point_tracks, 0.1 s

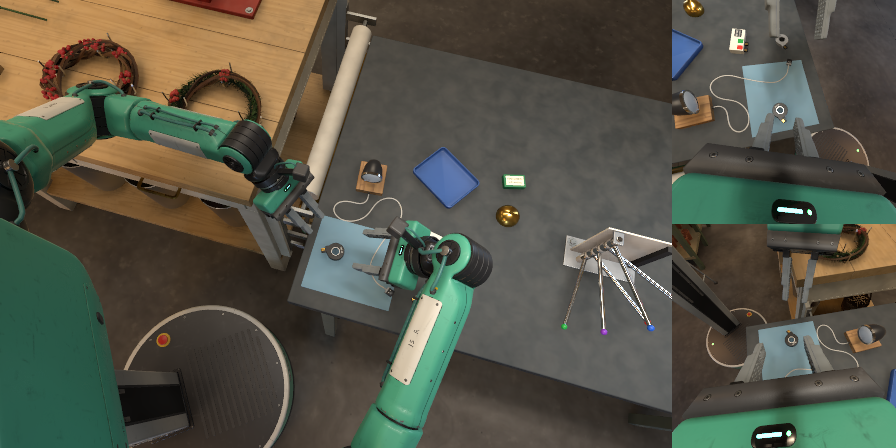R 55 50 831, -66 -3 75, 31 -92 23, 57. L -49 -7 891, 52 61 60, -59 76 -27, 29. Camera 1850, 0 -33 -94
0: (415.2, 254.9, 0.740)
1: (358.4, 268.7, 0.822)
2: (370.4, 230.5, 0.840)
10: (275.2, 179.9, 0.819)
11: (303.6, 228.9, 0.884)
12: (318.2, 210.3, 0.898)

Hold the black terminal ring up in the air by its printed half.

0: (400.6, 238.3, 0.776)
1: (351.5, 261.9, 0.857)
2: (358.0, 224.5, 0.878)
10: (275.0, 179.9, 0.819)
11: (303.3, 228.8, 0.885)
12: (318.0, 210.3, 0.898)
